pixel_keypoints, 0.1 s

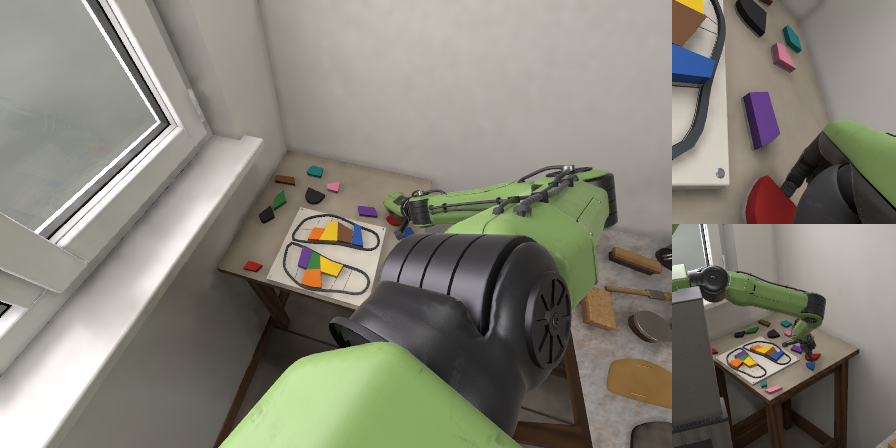R 199 -22 874, 27 38 88, -55 -69 47, 26, tips 15 17 124, 15 74 125, 6 43 69, -10 41 62. Base. Head -49 56. Camera 727, 0 -57 -82

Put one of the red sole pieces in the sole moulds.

R556462497563493502557483493t500505499i500495499m500500500r500500500 B500500500
